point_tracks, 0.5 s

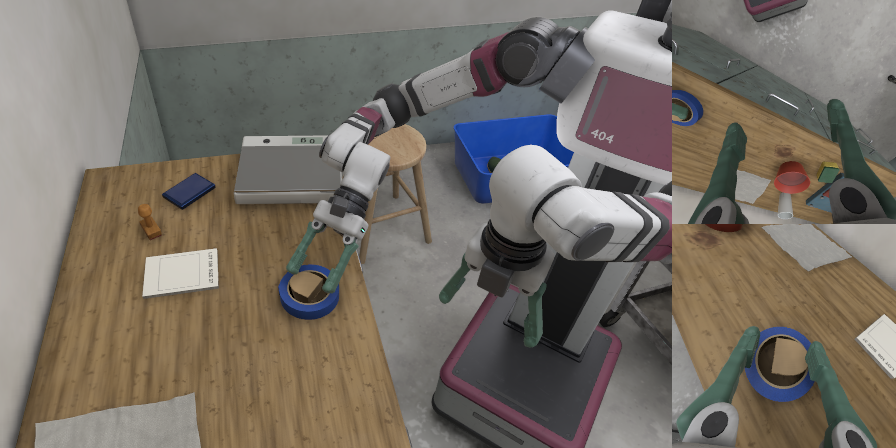R -40 86 908, -46 88 -9, -83 -39 40, 59. L 196 112 681, 0 72 70, 82 40 -41, 100. Camera 756, 0 -72 -70
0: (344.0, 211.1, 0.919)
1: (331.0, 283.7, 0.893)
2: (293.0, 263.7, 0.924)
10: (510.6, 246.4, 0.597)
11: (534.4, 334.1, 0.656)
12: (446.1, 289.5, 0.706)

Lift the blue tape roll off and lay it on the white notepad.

0: (363.8, 220.9, 0.902)
1: (339.2, 289.3, 0.885)
2: (318.6, 277.2, 0.903)
10: (511.1, 247.0, 0.597)
11: (534.8, 334.7, 0.656)
12: (446.5, 290.0, 0.705)
